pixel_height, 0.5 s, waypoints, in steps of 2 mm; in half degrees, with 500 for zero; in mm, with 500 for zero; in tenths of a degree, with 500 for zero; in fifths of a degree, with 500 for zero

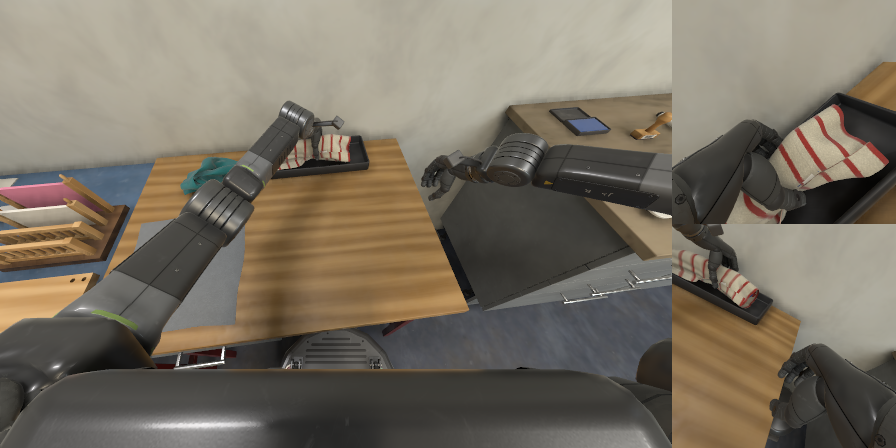R 253 460 406, -21 98 -2, -9 0 100, 33, tips 15 23 124, 21 71 126, 4 71 126, -13 71 121, -28 72 109. L -64 506 644, 7 99 13, -6 14 -99, 49, tips 16 -2 125, 20 -68 125, 4 -64 126, -13 -61 122, -28 -86 110. Base. Head 0 54. Camera 1358, 0 84 54, 100 0 0

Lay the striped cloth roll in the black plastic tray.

R429188449500500500499t500500500i500500500m500500500r500500500l500500500 L318151416498500500485t499484500i500508498m500506498r500502499l500500500 B500500500
